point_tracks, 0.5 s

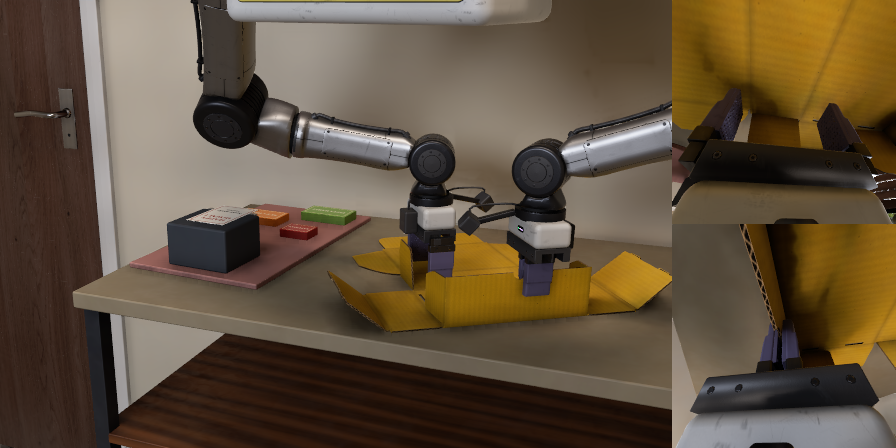R 285 89 1137, 0 96 27, -20 -27 94, 2. L 153 64 1293, 0 96 27, 21 27 -94, 94. Base. Camera 451, 0 -96 -27
0: (539.6, 203.8, 1.104)
1: (536.8, 287.4, 1.126)
2: (530.0, 282.0, 1.147)
10: (430.5, 191.0, 1.260)
11: (440.0, 273.9, 1.239)
12: (417.8, 252.0, 1.346)
base: (0.000, 0.000, 0.000)

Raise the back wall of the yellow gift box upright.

0: (540.5, 208.6, 1.106)
1: (537.4, 291.7, 1.129)
2: (531.3, 286.8, 1.148)
10: (413.5, 189.4, 1.231)
11: (422.8, 274.3, 1.210)
12: (401.5, 251.8, 1.317)
